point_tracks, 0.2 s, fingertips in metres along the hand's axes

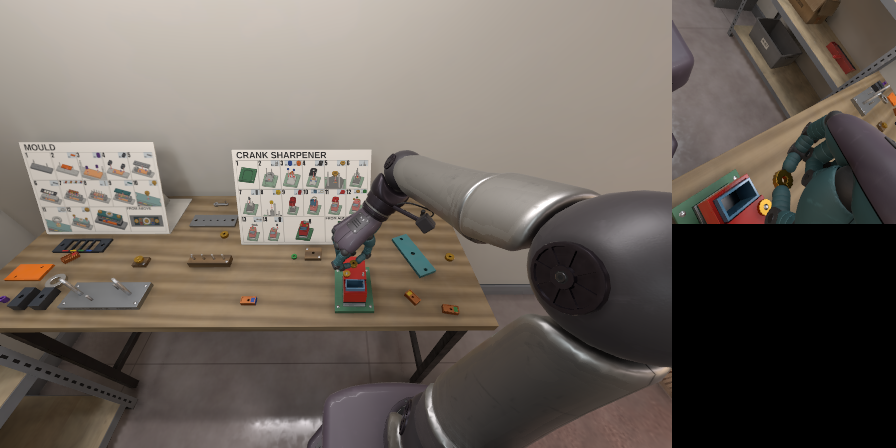R 37 94 571, 0 70 71, -87 34 -34, 6, tips 17 32 106, 18 61 108, 7 44 64, -10 43 57, -22 42 52. Base. Head 0 45. Camera 1417, 0 -71 -71
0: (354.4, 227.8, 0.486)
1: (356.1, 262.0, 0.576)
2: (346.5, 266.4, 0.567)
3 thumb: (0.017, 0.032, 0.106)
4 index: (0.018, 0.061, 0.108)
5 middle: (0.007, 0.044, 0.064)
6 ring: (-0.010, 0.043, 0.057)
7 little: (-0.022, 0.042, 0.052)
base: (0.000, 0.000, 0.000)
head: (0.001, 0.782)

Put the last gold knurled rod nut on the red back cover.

0: (360.9, 231.1, 0.488)
1: (360.1, 264.9, 0.577)
2: (353.9, 269.7, 0.567)
3 thumb: (0.017, 0.035, 0.104)
4 index: (0.019, 0.056, 0.106)
